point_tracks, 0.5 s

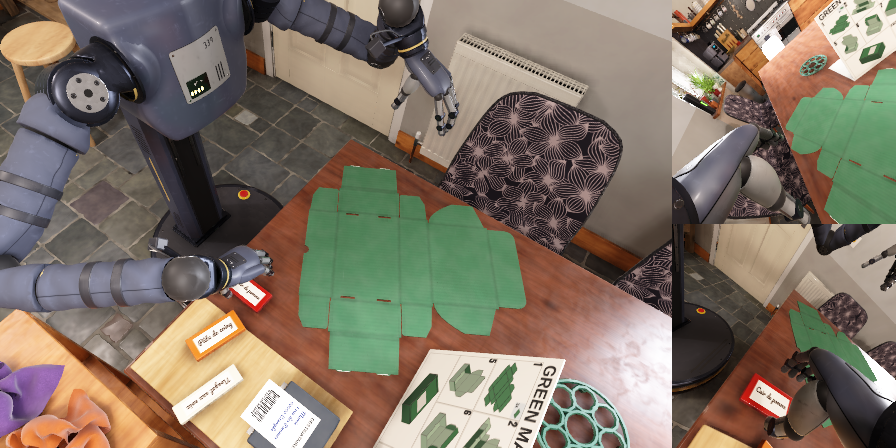R -196 115 869, -6 54 84, 59 -66 47, 67, tips 15 6 124, 21 88 125, 4 88 125, -13 88 121, -28 91 109. L 177 -228 881, -6 54 84, -81 -52 28, 96, tips 15 12 123, 21 -106 124, 4 -106 125, -13 -107 122, -28 -104 102. Base. Camera 1612, 6 -54 -84
0: (232.6, 249.9, 0.768)
1: (226.3, 293.3, 0.848)
2: (255.4, 263.4, 0.889)
3: (0.015, 0.006, 0.124)
4: (0.021, 0.088, 0.125)
5: (0.004, 0.088, 0.125)
6: (-0.013, 0.088, 0.121)
7: (-0.028, 0.091, 0.109)
10: (433.2, 67.5, 0.780)
11: (395.3, 103.7, 0.897)
12: (442.4, 128.3, 0.865)
13: (0.015, 0.012, 0.123)
14: (0.021, -0.106, 0.124)
15: (0.004, -0.106, 0.125)
16: (-0.013, -0.107, 0.122)
17: (-0.028, -0.104, 0.102)
base: (0.000, 0.000, 0.000)

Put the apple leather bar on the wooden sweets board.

0: (234.6, 260.7, 0.806)
1: (228.2, 301.1, 0.887)
2: (256.2, 272.3, 0.927)
3: (0.015, 0.007, 0.124)
5: (0.004, 0.088, 0.126)
6: (-0.013, 0.089, 0.121)
7: (-0.027, 0.091, 0.109)
10: (433.2, 67.6, 0.780)
11: (395.3, 103.8, 0.897)
12: (442.5, 128.5, 0.865)
